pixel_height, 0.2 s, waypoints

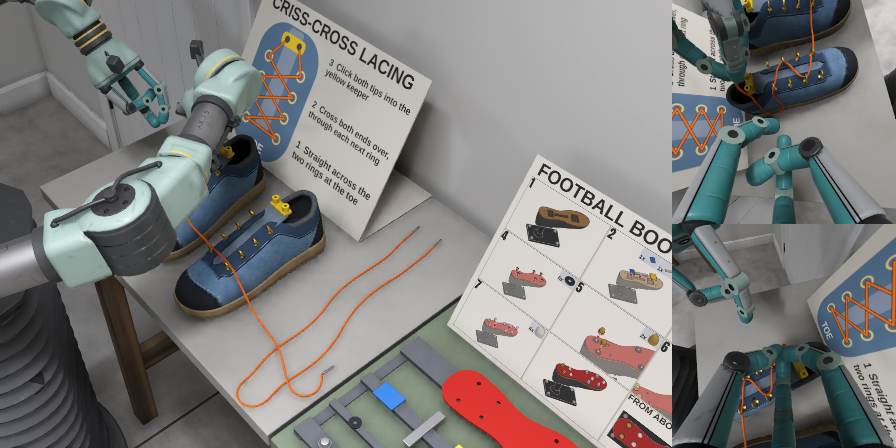R -218 824 1094, -29 73 61, 94 34 4, 0, tips 0 -8 147, 5 4 145, -7 3 144. L -309 847 1125, 54 79 -30, -52 3 -85, 22, tips 0 -28 102, 12 -7 146, -12 -7 146. Base. Camera 1000, 0 70 72, 100 0 0

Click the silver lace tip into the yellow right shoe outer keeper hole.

R207120174501514531503t500503499i484495489m518499490 L152120153500500499499t500500500i500500500m500500500 B500500500
